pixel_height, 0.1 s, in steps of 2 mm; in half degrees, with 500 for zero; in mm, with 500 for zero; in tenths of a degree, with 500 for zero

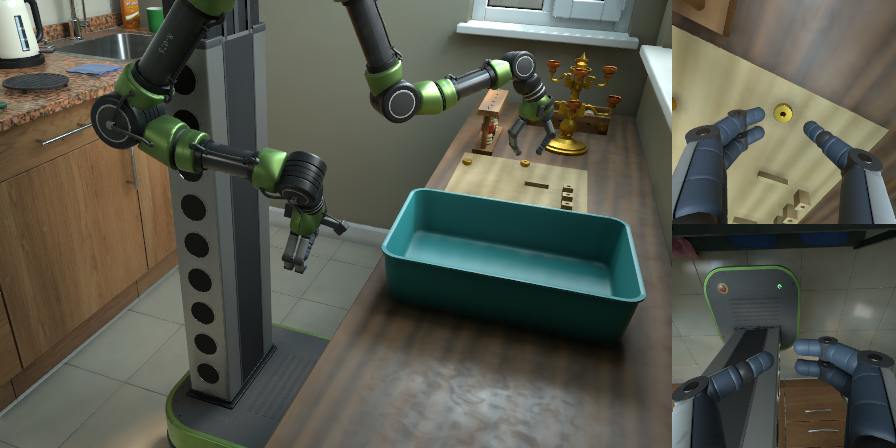R -54 634 1034, -12 99 3, -29 -1 -96, 19, tips 0 -19 130, 12 18 131, -12 17 130. L 547 557 1545, -1 100 0, 100 1 -2, 42, tips 0 30 146, 12 -29 147, -12 -29 147. Base. Camera 1376, 1 46 89, 100 -3 0

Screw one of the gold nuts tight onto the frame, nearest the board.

R299263371500500500501t500500500i500500499m500500500 L527151406500499500501t500500500i500500500m500500500 B500500500
